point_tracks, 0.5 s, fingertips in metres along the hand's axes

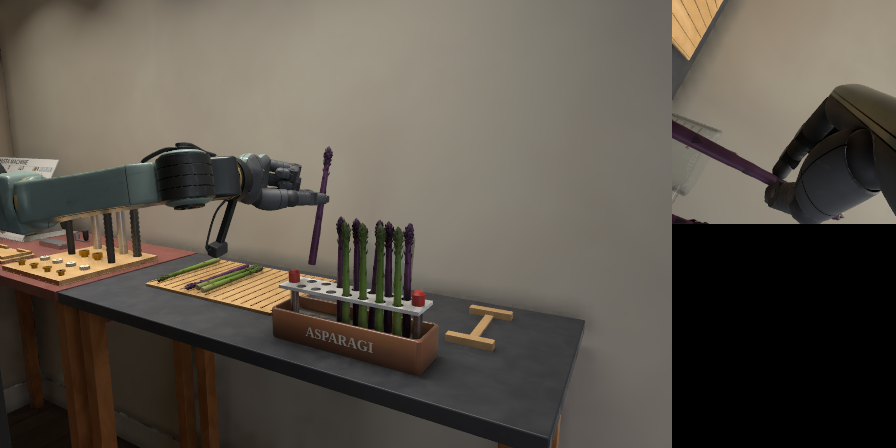R -35 -48 851, 92 11 38, -34 -25 90, 0, tips 20 43 148, 22 68 150, 8 54 78, -13 50 69. Base. Camera 354, 0 -98 -18
0: (247.1, 186.4, 0.805)
1: (316.8, 196.9, 0.842)
2: (313.3, 194.6, 0.860)
3 thumb: (0.020, 0.043, 0.148)
4 index: (0.022, 0.068, 0.150)
5 middle: (0.008, 0.054, 0.078)
6 ring: (-0.013, 0.050, 0.069)
base: (0.000, 0.000, 0.000)

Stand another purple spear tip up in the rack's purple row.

0: (245.2, 212.1, 0.785)
1: (319.1, 211.2, 0.808)
2: (316.2, 207.9, 0.827)
3 thumb: (0.020, 0.049, 0.147)
4 index: (0.023, 0.063, 0.148)
5 middle: (0.008, 0.053, 0.079)
